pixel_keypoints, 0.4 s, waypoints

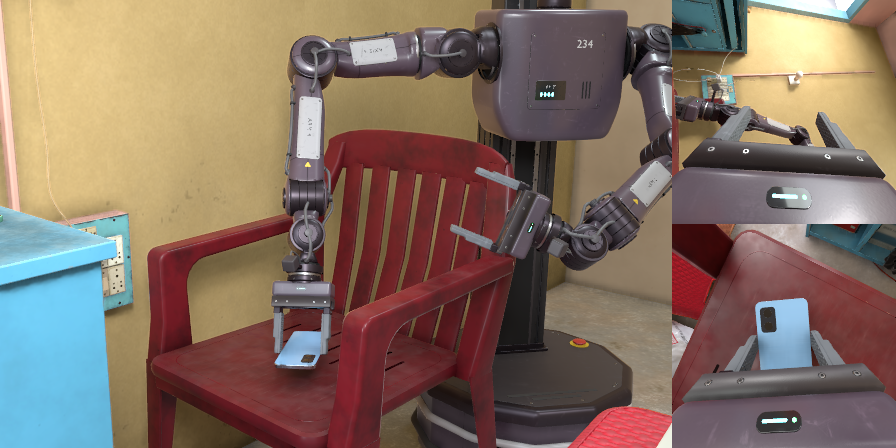R -64 228 1484, -4 98 -20, -98 0 18, 75. L 227 -38 1361, -93 -37 -4, 37 -91 -19, 95. Camera 1056, 0 -97 -24

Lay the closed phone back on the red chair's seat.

R463617506481716508435710506 L698504500646419500620511500
